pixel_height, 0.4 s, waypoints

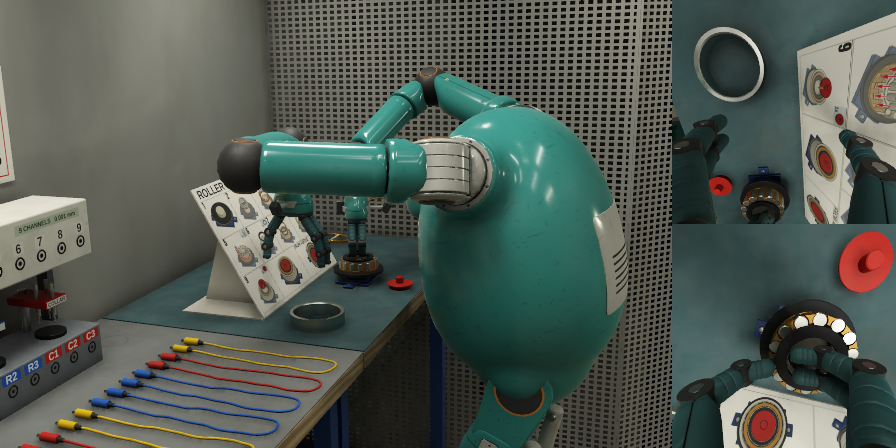R 35 526 1847, 0 100 0, -2 0 -100, 15, tips 0 -18 129, 12 14 131, -12 15 130. L -100 463 1641, 0 100 0, -87 0 48, 123, tips 0 71 146, 12 -69 147, -12 -70 146. Base. Camera 577, -1 24 97, 100 3 0

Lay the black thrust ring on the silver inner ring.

R357254051500500501494t500505501i500499500m500496501 L294254114500500500501t500500500i500500500m500500500 B500500500
